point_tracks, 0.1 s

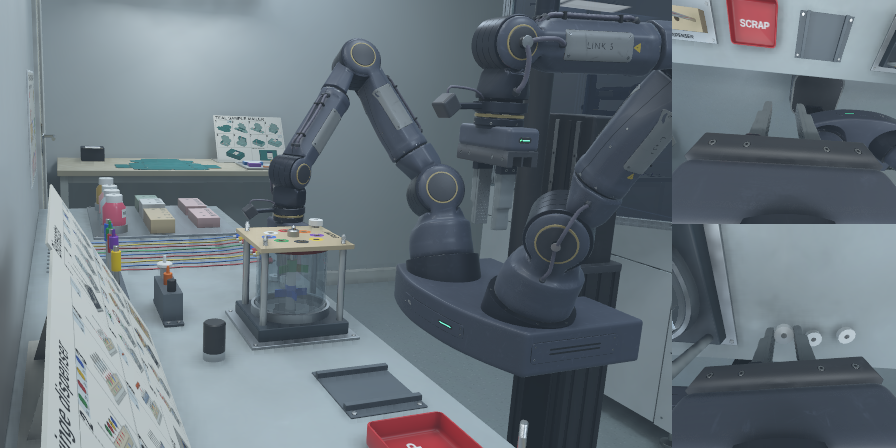R -106 111 1418, -5 98 19, -53 -19 83, 27. L 204 -9 881, -5 98 19, -39 -20 90, 34. Base. Camera 432, 5 -98 -19
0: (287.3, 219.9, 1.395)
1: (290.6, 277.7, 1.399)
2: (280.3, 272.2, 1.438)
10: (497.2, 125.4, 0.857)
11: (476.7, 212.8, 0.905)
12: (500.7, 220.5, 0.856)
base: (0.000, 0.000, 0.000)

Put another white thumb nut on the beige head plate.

0: (288.2, 197.0, 1.385)
1: (289.6, 253.8, 1.402)
2: (283.0, 251.9, 1.415)
10: (497.4, 125.3, 0.858)
11: (476.8, 212.8, 0.905)
12: (500.9, 220.4, 0.857)
